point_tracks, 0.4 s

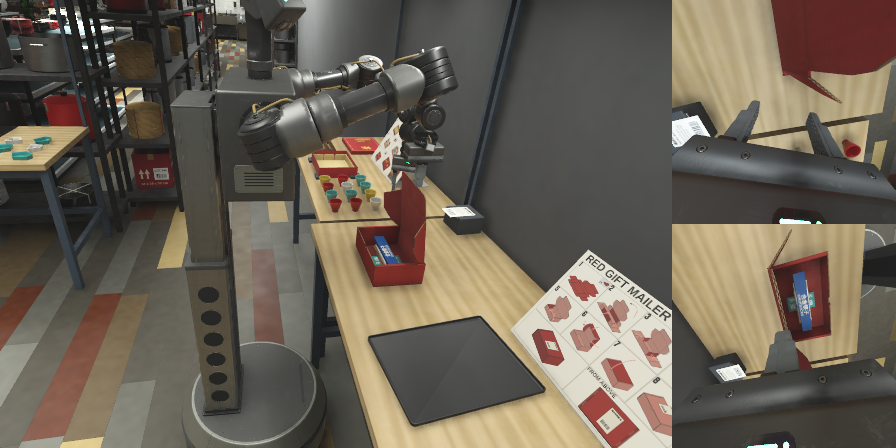R 255 -128 1243, -5 88 48, -98 4 -18, 0. L 248 -125 1467, -8 91 40, -98 -15 15, 66. Base. Camera 787, 6 -88 -48
0: (423.8, 143.8, 1.185)
1: (420.7, 181.4, 1.245)
2: (414.6, 181.5, 1.241)
10: (408.0, 156.5, 1.419)
11: (391.2, 187.0, 1.474)
12: (414.8, 190.4, 1.461)
base: (0.000, 0.000, 0.000)

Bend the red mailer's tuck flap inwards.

0: (404.5, 160.7, 1.199)
1: (402.2, 197.2, 1.259)
2: (396.1, 197.3, 1.255)
10: (408.1, 157.5, 1.419)
11: (391.3, 188.0, 1.474)
12: (414.9, 191.3, 1.461)
